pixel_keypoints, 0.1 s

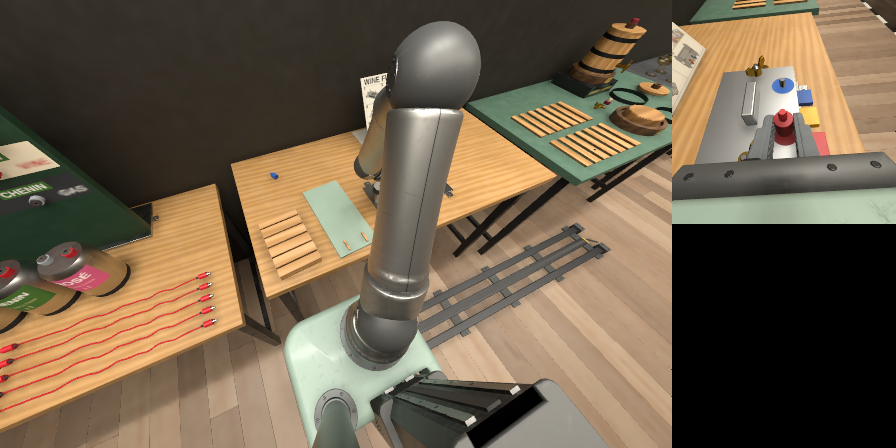R 264 -165 761, 79 -1 62, 41 76 -51, 21. Base. Camera 677, 0 -56 -83

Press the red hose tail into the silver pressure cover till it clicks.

R554419500575423493578429507 B500500500
